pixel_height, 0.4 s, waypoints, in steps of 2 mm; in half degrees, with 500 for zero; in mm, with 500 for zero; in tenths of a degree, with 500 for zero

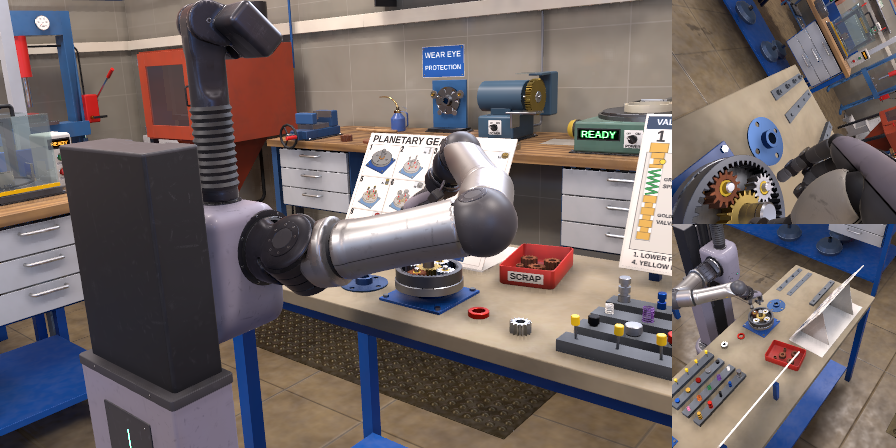R 140 349 1214, 10 99 10, -74 0 67, 25, tips 13 13 105, 12 65 106, 6 37 62, -8 34 56. Base. Camera 1268, -2 24 97, 100 6 0

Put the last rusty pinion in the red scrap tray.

R418270431504500496501t500499500i500501500m500500499r500500500 B500500500
